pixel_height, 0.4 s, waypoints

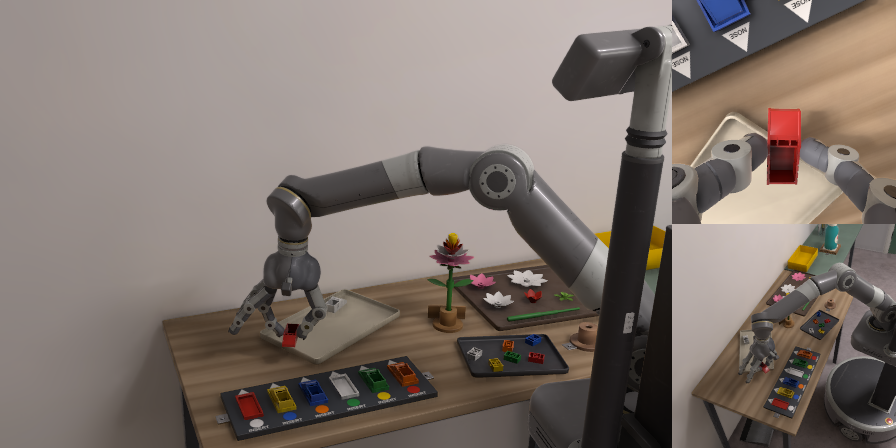R -93 760 1372, -5 100 3, -99 -5 12, 23, tips 0 -24 176, 30 111 167, 0 22 178, -30 111 168. Camera 845, 0 36 93, 100 0 0

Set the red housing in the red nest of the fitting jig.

R280337085501573499485t500502499i500500500m500496499r500500500
